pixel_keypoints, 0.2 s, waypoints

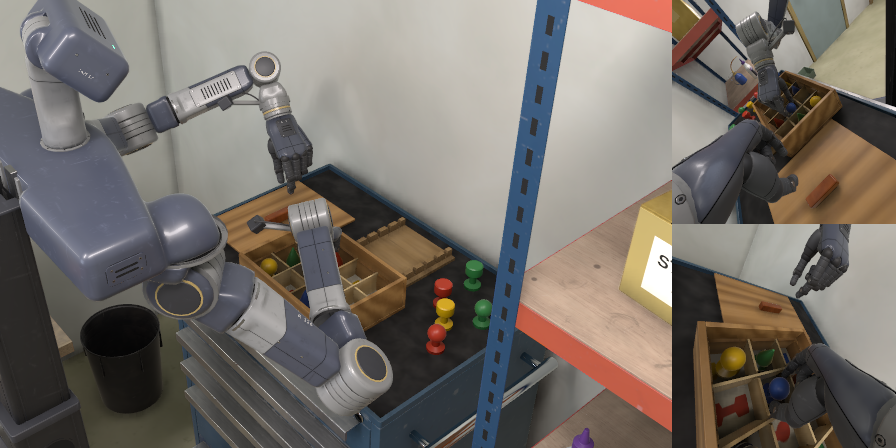R -47 85 1658, 0 79 62, 10 -62 78, 23, tips 14 21 125, 15 74 125, 6 44 65, -10 42 58, -22 41 53. L -105 -86 1766, 1 83 56, -46 -49 74, 18, tips 15 -24 124, 15 -70 125, 6 -43 74, -10 -40 66, -22 -39 59. Base. Camera 1090, 0 -81 -58

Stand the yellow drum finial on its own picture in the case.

R474487498474572497478547499t500499500i500501500m500500506r501497504l501498505 L446362500445430501454445498t500500500i500499500m500500500r500500500l500500498 B500500500
